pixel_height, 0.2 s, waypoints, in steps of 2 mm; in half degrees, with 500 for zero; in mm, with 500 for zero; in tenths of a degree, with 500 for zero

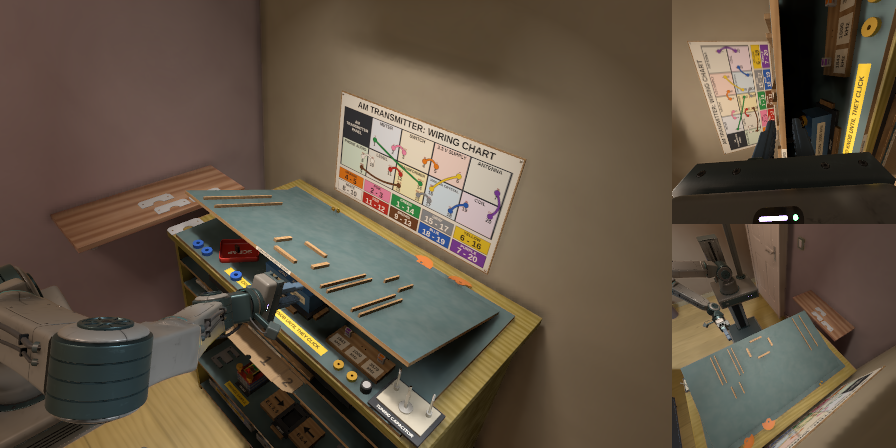R -46 700 753, 65 35 68, -23 94 -27, 22. Base. Camera 1700, 4 56 83, 100 -7 0

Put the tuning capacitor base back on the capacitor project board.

R311312496478479501500 B500500500
